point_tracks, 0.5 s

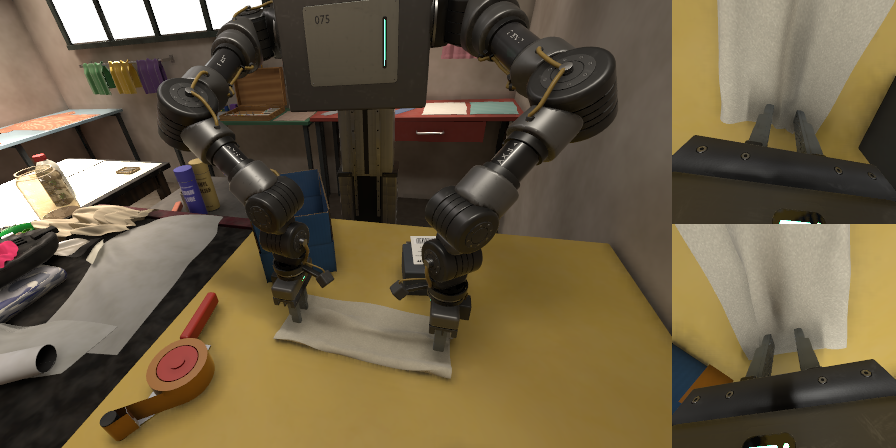R -82 199 720, 8 84 54, -29 54 -79, 29. L 208 228 633, 8 84 54, 28 -53 80, 29. Base. Camera 1366, -8 -84 -54
0: (291.0, 270.5, 0.655)
1: (303.2, 301.9, 0.740)
2: (294.9, 318.3, 0.701)
10: (444.3, 293.2, 0.568)
11: (438.4, 326.3, 0.652)
12: (437.8, 346.5, 0.613)
base: (0.000, 0.000, 0.000)

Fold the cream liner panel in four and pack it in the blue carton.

0: (292.8, 267.6, 0.664)
1: (306.5, 295.6, 0.758)
2: (294.9, 318.9, 0.701)
10: (444.7, 289.9, 0.578)
11: (438.8, 318.7, 0.671)
12: (437.8, 347.3, 0.614)
